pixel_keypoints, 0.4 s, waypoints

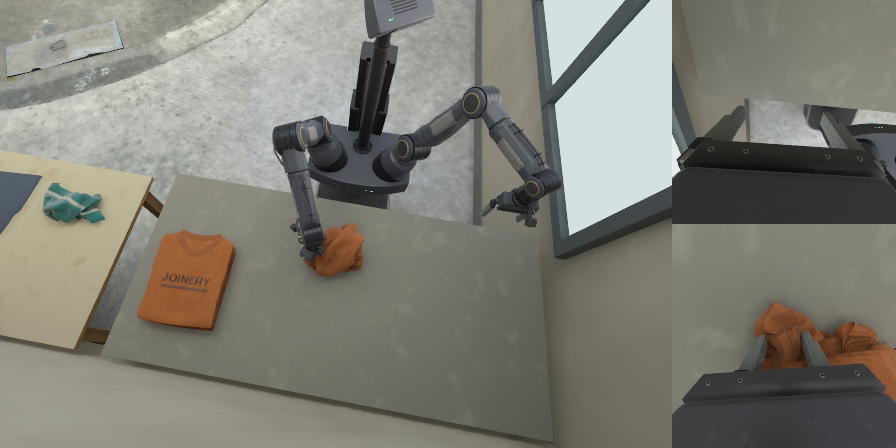R -88 117 1285, -4 38 93, 54 -77 34, 50. L 571 -29 1113, -4 38 92, -99 -16 2, 110. Base. Camera 2069, 4 -38 -92

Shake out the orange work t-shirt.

R476528503472553503482532503 L683463500645482500682491500 B500500500
